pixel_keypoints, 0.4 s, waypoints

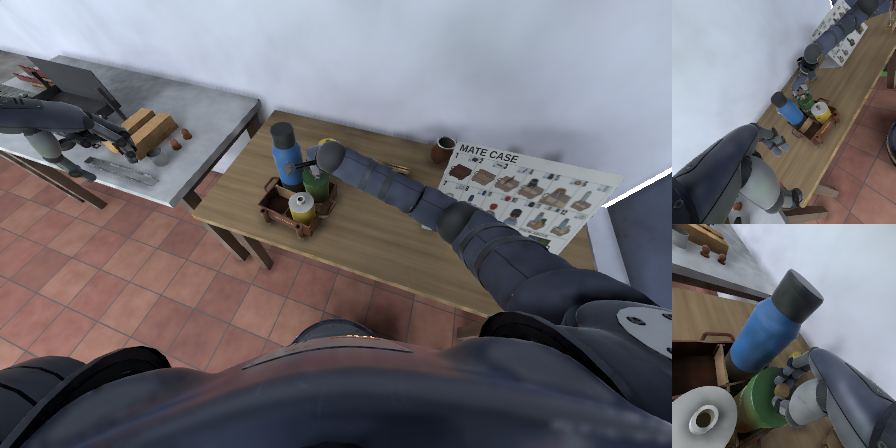R -65 -164 727, -5 39 92, -32 -88 36, 14, tips 15 33 124, 24 62 125, 6 62 125, -10 42 56, -22 42 51. L -422 -110 416, 1 50 87, -71 61 -35, 56, tips 15 -11 125, 24 -82 125, 6 -82 125, -10 -40 66, -21 -40 59. Base. Head -5 60. Camera 706, 0 -50 -87

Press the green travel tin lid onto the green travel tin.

R476380518480426513478418508t502515495i498492497m500493497r500499501l500500500 L198316499249427497295393502t501500500i499499500m499501500l500500500 B500500500
